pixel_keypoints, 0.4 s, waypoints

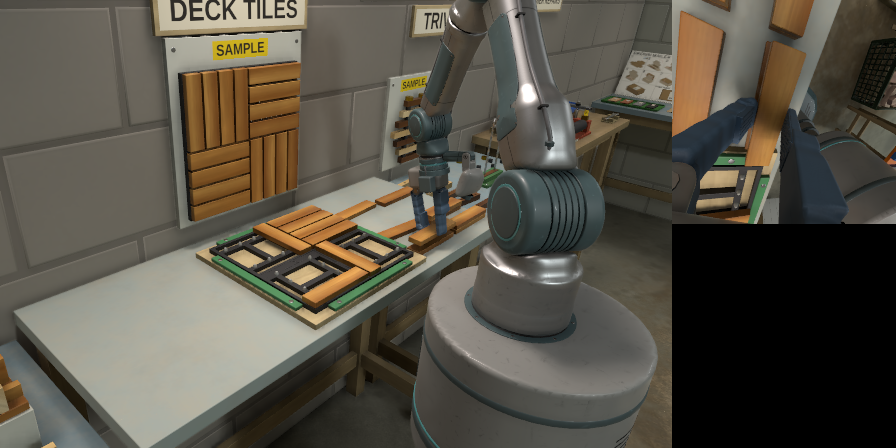R 244 11 1245, 14 95 27, 73 8 -67, 34. Base. Camera 582, 5 -90 -43

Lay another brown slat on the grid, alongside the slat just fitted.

R578416449575492448593494451 B500500500
